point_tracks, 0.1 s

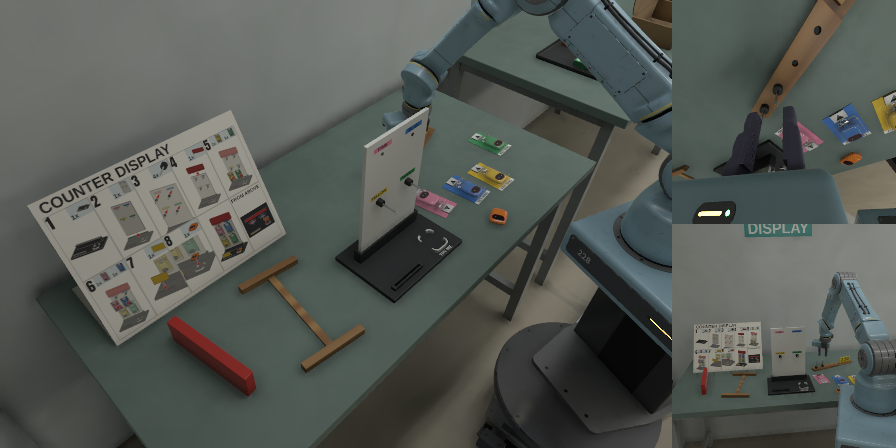R 185 -209 1285, -5 64 76, 94 -23 26, 26. Base. Camera 850, 0 -71 -70
0: (417.2, 99.8, 1.193)
1: (400.7, 141.3, 1.279)
2: (417.4, 137.7, 1.291)
base: (0.000, 0.000, 0.000)

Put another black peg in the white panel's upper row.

0: (413.8, 102.3, 1.209)
1: (399.9, 145.7, 1.288)
2: (416.5, 142.1, 1.300)
